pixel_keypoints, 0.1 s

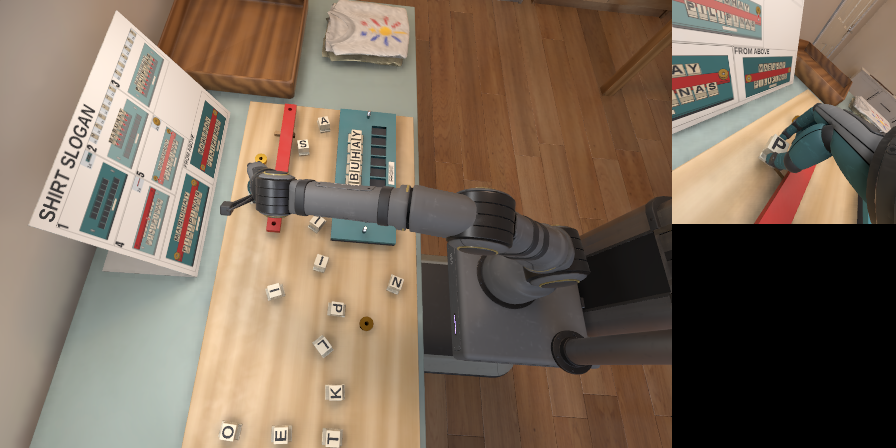R -176 -70 762, -27 39 88, -18 -92 36, 11, tips 13 22 105, 13 54 106, 5 37 59. Base. Camera 739, 7 -37 -93

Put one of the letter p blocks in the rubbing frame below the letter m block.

R423388459420445466417432461t501510498i501491498m500500499 B500500500
